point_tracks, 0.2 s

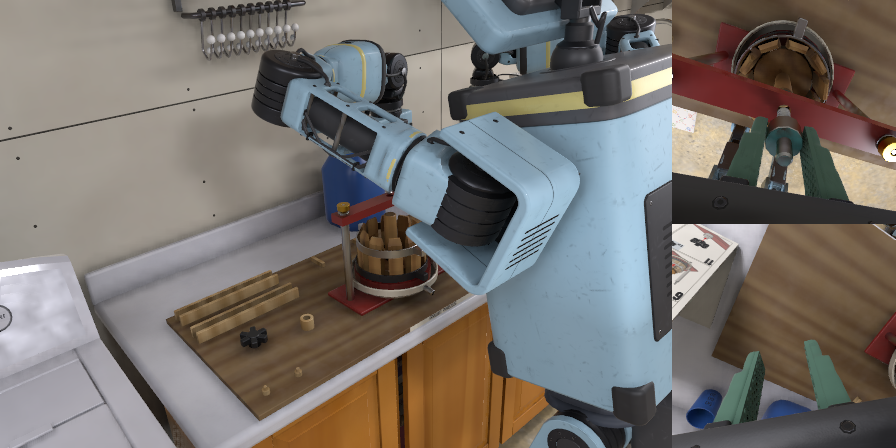R 377 -223 1412, 7 91 41, -17 42 -89, 37. L 112 -115 1170, 8 90 43, 71 -35 61, 30. Base. Camera 679, -8 -91 -42
0: (483.2, 89.4, 1.363)
1: (480.8, 133.4, 1.437)
2: (482.2, 139.5, 1.387)
10: (385.2, 113.6, 1.119)
11: (395.1, 165.8, 1.185)
12: (379.8, 172.5, 1.155)
base: (0.000, 0.000, 0.000)

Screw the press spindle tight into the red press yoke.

0: (483.1, 89.5, 1.363)
1: (480.8, 133.5, 1.437)
2: (482.2, 139.6, 1.387)
10: (385.2, 114.6, 1.119)
11: (390.7, 168.6, 1.177)
12: (384.4, 171.4, 1.164)
